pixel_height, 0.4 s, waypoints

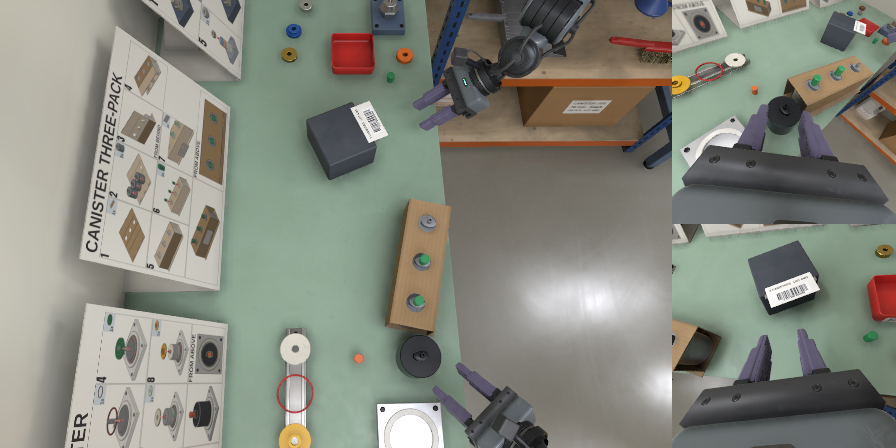R 203 851 529, -71 68 -17, -23 0 97, 38. L 211 818 5, -55 57 61, 74 0 67, 44. Base. Camera 954, 2 95 32, 100 -3 0

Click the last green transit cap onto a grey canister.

R410060070500504500505 L452383136 B500500500
